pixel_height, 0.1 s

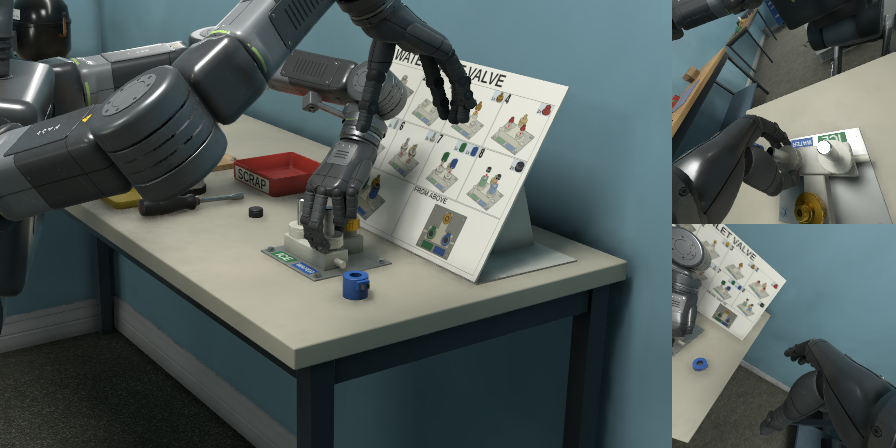R 84 282 1261, 0 100 0, 85 0 52, 96, tips 15 -12 123, 21 106 124, 4 106 125, -13 107 122, -28 104 102. L -6 515 1520, 0 100 2, 53 -1 85, 34, tips 17 -21 124, 24 -70 125, 6 -70 125, -10 -43 56, -22 -42 51. Camera 564, 0 31 95, 100 -1 0

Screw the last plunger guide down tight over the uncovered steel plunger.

R406115282 L327236047501555500485t500482496i499508498m500508497r500501501l500500500
